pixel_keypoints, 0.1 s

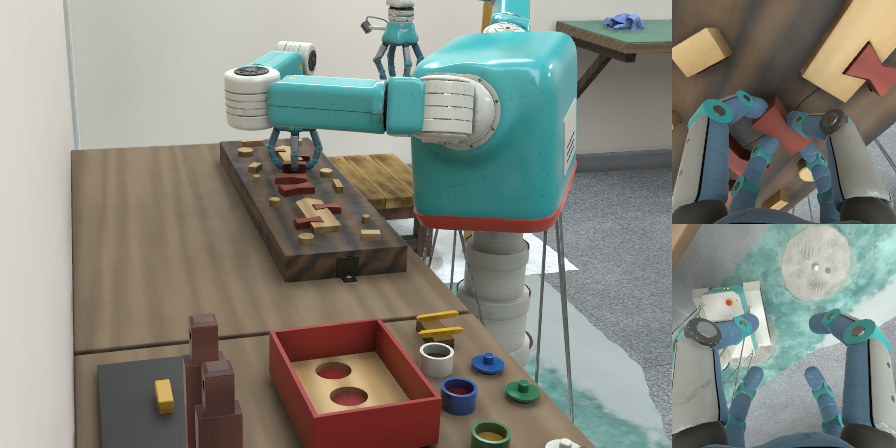R 147 -349 2087, -1 93 36, 95 -10 29, 60, tips 0 -36 123, 36 0 123, 0 37 123, -37 0 124. L -84 -121 1806, -2 93 36, -2 -36 93, 8, tips 0 11 121, 27 0 121, 0 -11 121, -26 0 122. Base. Camera 599, 3 -93 -36

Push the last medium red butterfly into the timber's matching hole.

R562201500546279501575276500t500500500i501500501m500500500r500500500 L457336504458420501458424505t500472476i458500470m498538461r544498467 B500500500
